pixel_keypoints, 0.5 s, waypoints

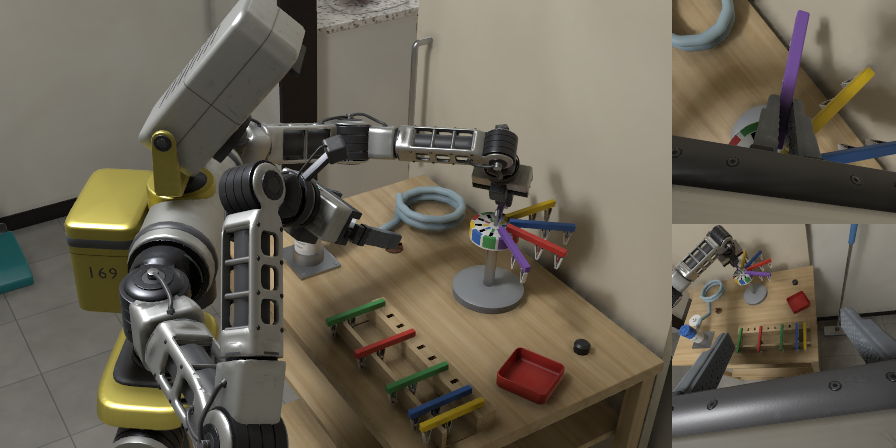R 33 -8 1256, 62 15 77, 64 47 -61, 110. L 346 -51 1955, 19 43 88, 93 20 -30, 11. Base. Camera 1236, 1 -83 -55

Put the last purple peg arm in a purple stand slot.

R465467500 L664427504670471504660468502 B500500500
